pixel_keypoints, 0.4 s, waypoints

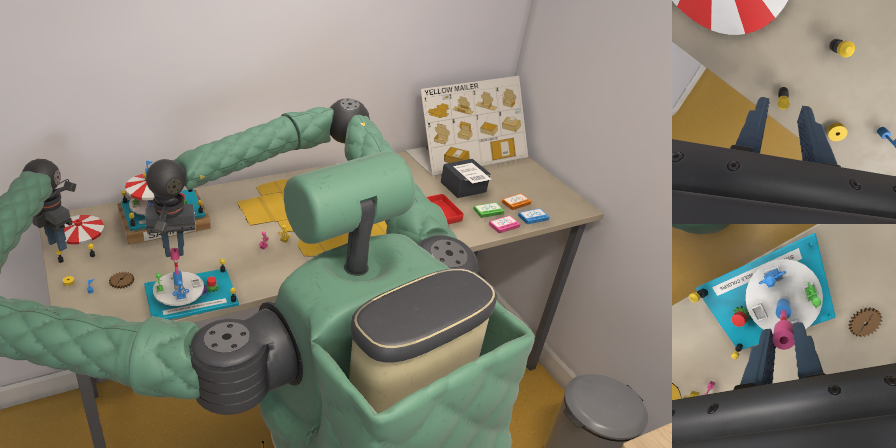R -398 65 1592, -6 81 58, -98 8 -20, 21. L -749 50 1738, -6 82 58, 81 37 -45, 32. Camera 1155, 6 -81 -58

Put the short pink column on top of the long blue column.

R335484504343543503335544505 L214471500
